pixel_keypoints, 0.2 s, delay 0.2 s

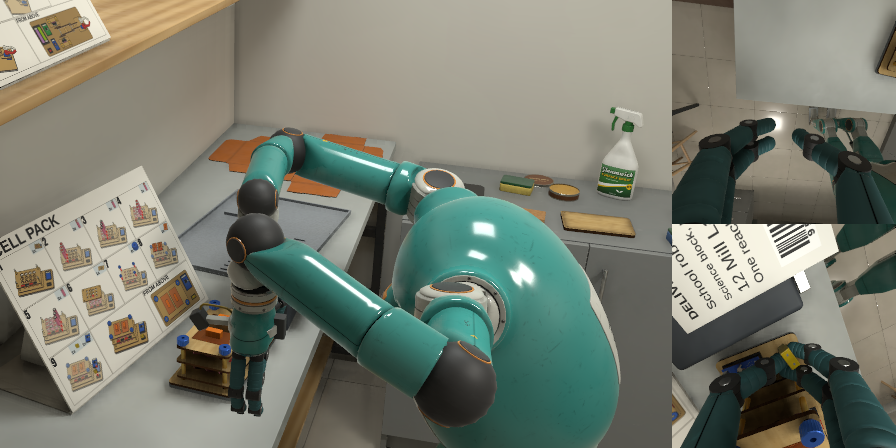R -137 173 1553, 1 93 37, 82 21 -53, 0, tips 0 -5 143, 12 11 147, -12 1 143. L -114 235 1132, -6 91 42, 14 -40 90, 17, tips 0 18 145, 12 -17 146, -12 -17 147. Base. Camera 858, 6 -91 -41

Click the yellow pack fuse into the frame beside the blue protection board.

R424547499422633499430637499t500509496i500487494m500498499 L418643500419743502413770498t500500500i500500500m500501500 B500500500
